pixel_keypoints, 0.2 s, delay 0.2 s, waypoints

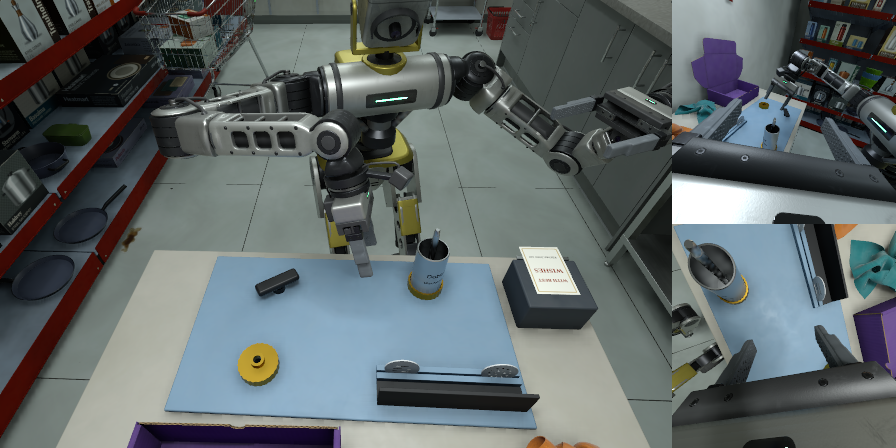R 53 50 641, 26 85 45, -16 50 -85, 81. L 392 -148 598, -96 25 -12, -26 -67 70, 110. Base. Camera 660, -2 -70 -71

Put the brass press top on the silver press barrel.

R461523455474575487482646473 L811336501 B499500500
